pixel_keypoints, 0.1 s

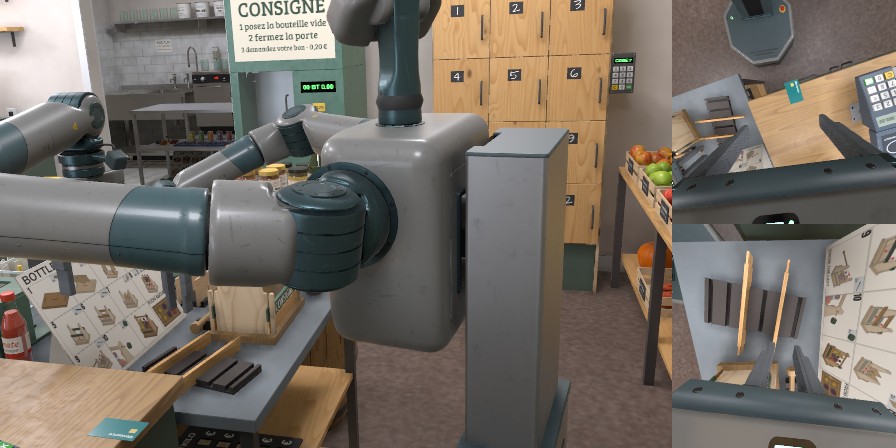R -363 190 1555, 5 96 28, -91 -7 41, 34. L -391 80 1105, 5 96 27, -42 27 -87, 128. Base. Camera 724, -5 -96 -28

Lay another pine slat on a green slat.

R333582474348659474330653476 L254466500 B500500500
